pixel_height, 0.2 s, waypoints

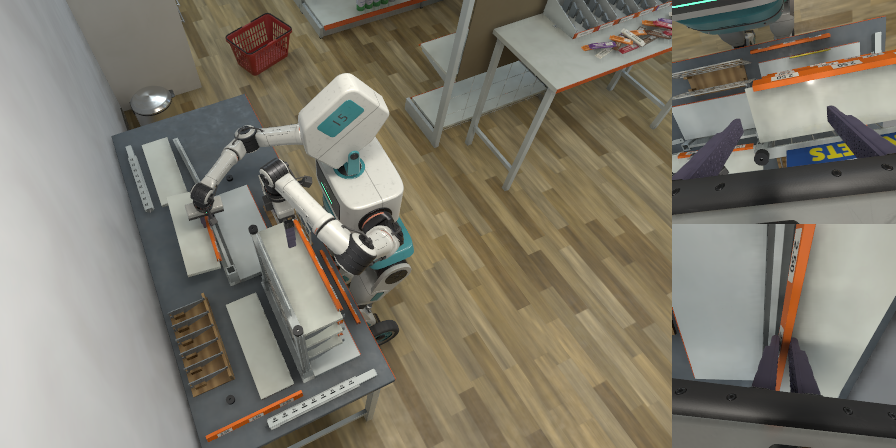R -515 1571 1019, -17 97 16, -91 -9 -39, 14. L -169 1237 792, 0 100 0, 38 0 -92, 128. Base. Camera 1709, -1 84 54, 100 1 0

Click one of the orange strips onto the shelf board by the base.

R219217146498498505486 L283225472500500500500 B500500500
